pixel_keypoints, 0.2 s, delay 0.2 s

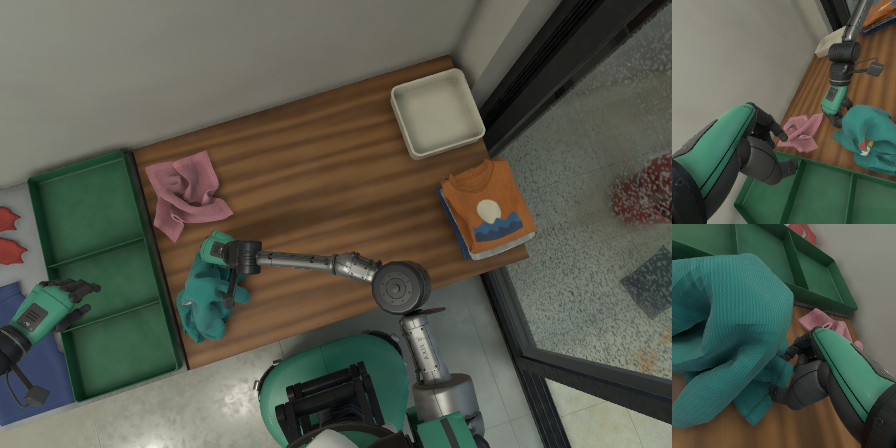R -284 87 1144, 1 18 98, -96 -29 6, 22, tips 15 21 125, 15 73 125, 6 44 74, -10 40 66, -22 39 59. L -478 146 881, 14 -6 99, -51 85 12, 16, tips 15 -25 124, 15 -69 125, 6 -43 75, -9 -40 66, -21 -39 59. Base. Camera 1164, 0 -17 -99

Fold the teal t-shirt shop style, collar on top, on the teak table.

R374542500393553500382547499t500507500i500492500m500500500r500500499l500500499 L207634500250624500260597500t500500500i500500500m500500500r500500500l500500499 B500500500
